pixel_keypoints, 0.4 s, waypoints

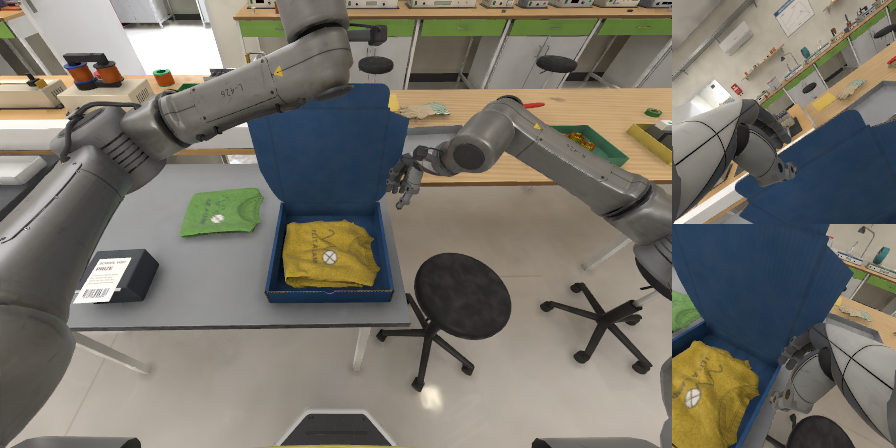R 145 -69 638, -31 69 65, -10 -71 70, 44, tips 14 21 134, 24 81 135, 7 81 135, -11 81 132. L -15 -284 532, 0 36 93, 0 93 -36, 31, tips 15 -28 134, 25 -74 135, 6 -75 135, -11 -76 131. Base. Head 0 49. Camera 623, 0 -66 -75

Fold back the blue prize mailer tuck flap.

R610376487578451489571428480t500500500i500496500m500497500r500498500 L490202517492307516492284511t501498500i500505500m500505500r500505500 B500499500
